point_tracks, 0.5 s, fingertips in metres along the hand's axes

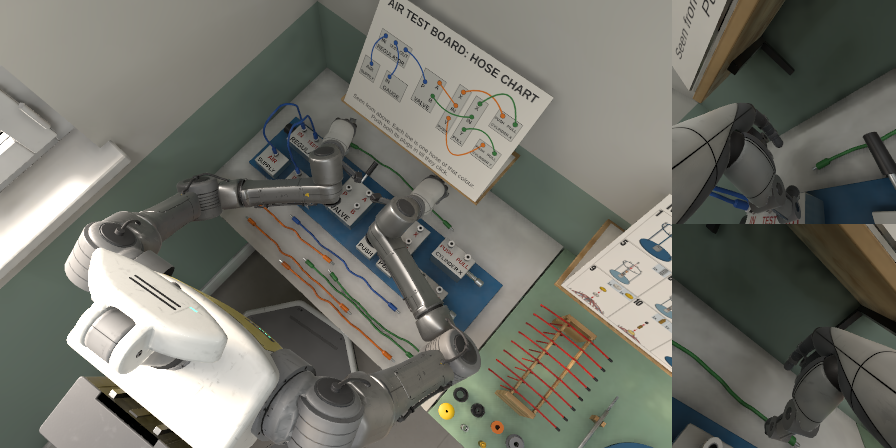R 261 -74 1305, 29 18 94, 64 -77 -5, 48, tips 11 7 134, 16 95 136, 7 47 80, -11 43 71. L 23 -235 1347, -3 2 100, -35 94 -3, 38, tips 13 -14 127, 16 -88 129, 7 -47 80, -11 -44 71. Base. Camera 2036, -7 -31 -95
0: (424.6, 185.3, 1.192)
1: (421.6, 205.7, 1.307)
2: (437.6, 186.7, 1.303)
3 thumb: (0.011, 0.007, 0.134)
4 index: (0.016, 0.095, 0.136)
5 middle: (0.007, 0.047, 0.080)
6 ring: (-0.011, 0.043, 0.071)
10: (345.3, 131.9, 1.227)
11: (339.4, 150.1, 1.346)
12: (346.5, 131.2, 1.348)
13 thumb: (0.013, -0.014, 0.127)
14 index: (0.016, -0.088, 0.129)
15 middle: (0.007, -0.047, 0.080)
16 ring: (-0.011, -0.044, 0.071)
base: (0.000, 0.000, 0.000)

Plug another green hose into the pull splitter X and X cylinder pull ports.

0: (438.3, 183.9, 1.215)
1: (439.5, 216.2, 1.306)
2: (455.5, 198.5, 1.313)
10: (363.3, 127.3, 1.277)
11: (346.8, 142.4, 1.391)
12: (358.2, 127.3, 1.398)
13 thumb: (0.013, -0.013, 0.127)
